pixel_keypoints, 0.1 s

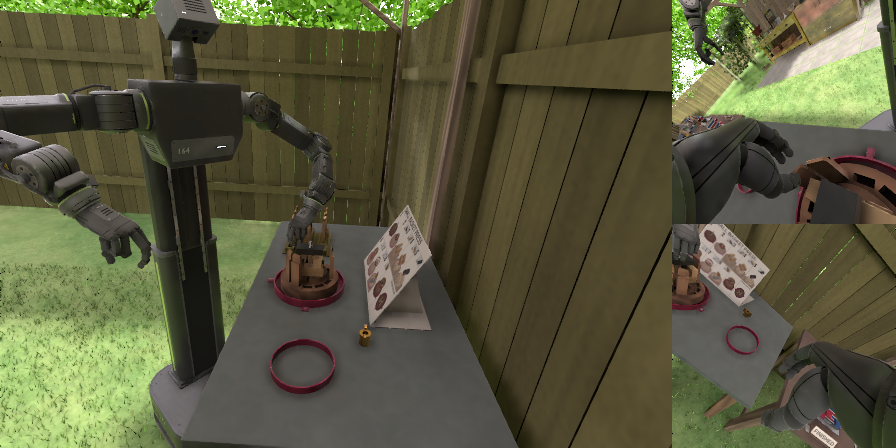R -403 69 670, -4 92 39, 100 6 -4, 50, tips 13 8 105, 20 70 105, 5 71 105, -8 33 55, -17 32 50. L -129 58 1154, -8 93 37, 61 -24 75, 20, tips 13 -23 104, 20 -56 105, 5 -56 105, -8 -33 53, -18 -32 48. Base. Camera 715, 5 -92 -39

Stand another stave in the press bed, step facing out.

R279464501275550500308553500t500500500i500500500m500500500r500500500l499500499 L461460543465507544454511543t500501500i500501500m500501500r500500501l500500501 B500500500
